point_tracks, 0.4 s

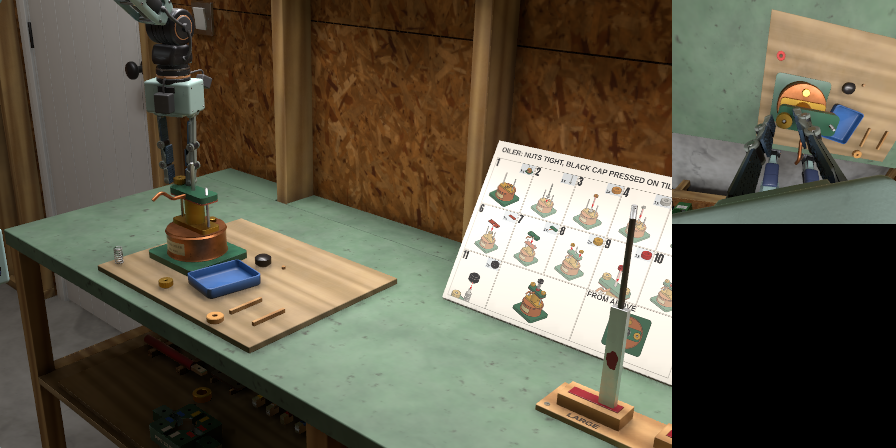R -304 -100 1577, 0 93 36, 95 12 -29, 34. Base. Camera 650, 0 -93 -36
0: (175.0, 111.3, 1.534)
1: (166.8, 170.4, 1.585)
2: (191.4, 173.1, 1.569)
base: (0.000, 0.000, 0.000)

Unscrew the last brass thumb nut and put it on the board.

0: (175.1, 111.4, 1.534)
1: (174.7, 171.4, 1.580)
2: (183.8, 172.4, 1.574)
